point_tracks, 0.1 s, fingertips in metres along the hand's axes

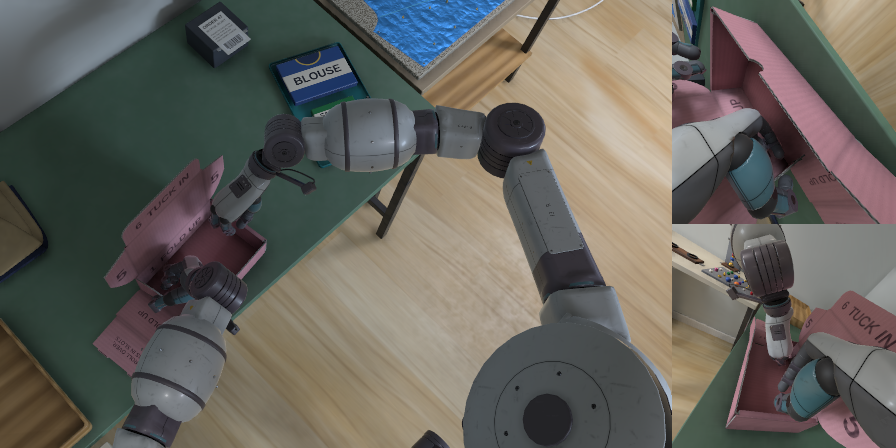R -221 4 1498, -17 45 88, -81 45 -39, 0, tips 22 43 153, 24 69 155, 8 55 93. L -389 146 1497, -86 34 38, -12 59 -80, 17, tips 24 -28 135, 27 -77 134, 9 -54 87. Base. Camera 1509, 11 -39 -91
0: (236.2, 198.4, 1.392)
1: (237.7, 222.7, 1.502)
2: (229.8, 226.8, 1.494)
3 thumb: (0.022, 0.043, 0.153)
4 index: (0.024, 0.069, 0.155)
5 middle: (0.008, 0.055, 0.093)
10: (199.8, 273.0, 1.451)
11: (153.7, 295.9, 1.482)
12: (159.2, 284.6, 1.512)
13 thumb: (0.024, -0.028, 0.135)
14 index: (0.027, -0.077, 0.134)
15 middle: (0.009, -0.054, 0.087)
base: (0.000, 0.000, 0.000)

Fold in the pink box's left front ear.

0: (232.4, 200.6, 1.389)
1: (235.0, 224.3, 1.499)
2: (226.7, 227.9, 1.492)
3 thumb: (0.022, 0.046, 0.153)
4 index: (0.025, 0.064, 0.155)
5 middle: (0.008, 0.055, 0.094)
10: (207.6, 268.0, 1.431)
11: (160.6, 292.2, 1.461)
12: (166.7, 279.4, 1.493)
13 thumb: (0.025, -0.028, 0.133)
14 index: (0.026, -0.083, 0.135)
15 middle: (0.009, -0.054, 0.093)
